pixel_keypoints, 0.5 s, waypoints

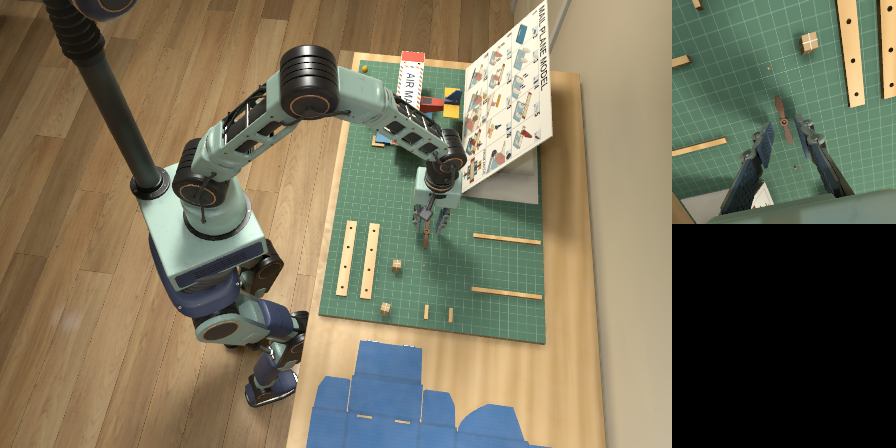R 216 -1 1451, 1 50 87, -99 -12 8, 36. Base. Camera 2176, -1 -50 -87

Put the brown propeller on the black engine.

R597463513596504513584502512 B500500500
